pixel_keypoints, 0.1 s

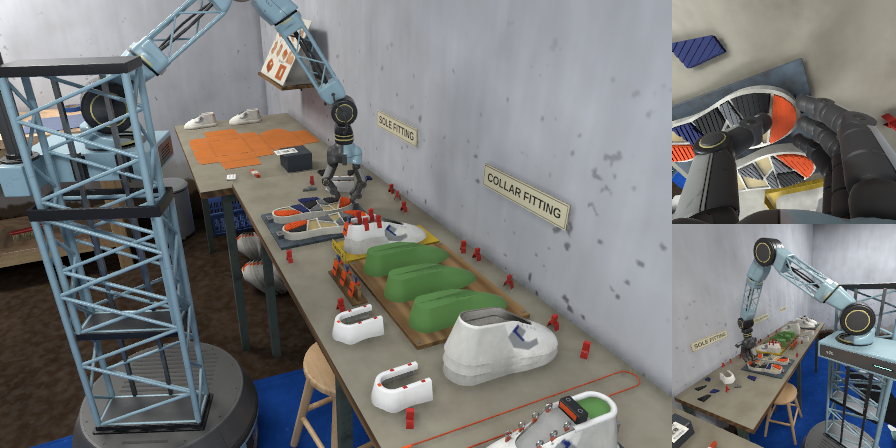R 31 -101 1703, 3 90 44, 100 -2 -3, 34, tips 0 -28 176, 30 24 177, 0 29 178, -30 24 177. Base. Camera 717, -3 -90 -44

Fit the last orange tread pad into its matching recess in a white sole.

R508402500498453500517453500t500496500i500506500m500503500r500505500 B500500500
